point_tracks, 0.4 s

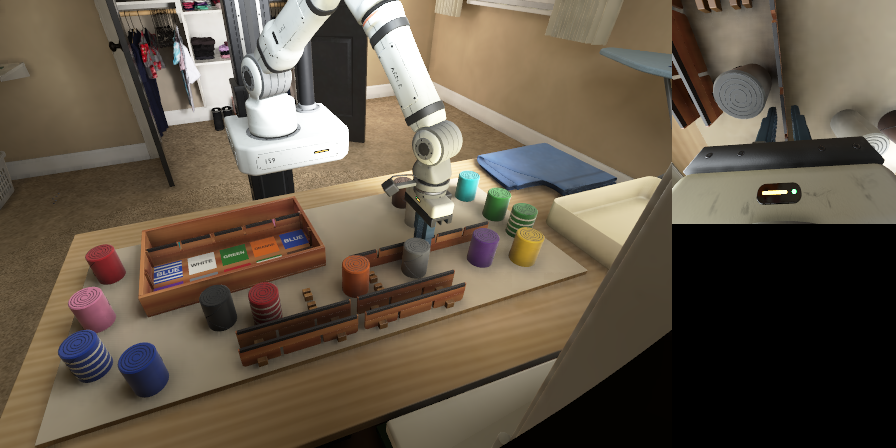R 190 31 794, 2 80 60, -32 -56 76, 20. Base. Camera 559, -2 -80 -59
0: (428.5, 190.4, 0.722)
1: (426.1, 242.5, 0.778)
2: (416.9, 231.8, 0.809)
base: (0.000, 0.000, 0.000)

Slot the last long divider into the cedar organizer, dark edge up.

0: (427.8, 195.0, 0.728)
1: (423.2, 243.7, 0.792)
2: (418.6, 238.3, 0.807)
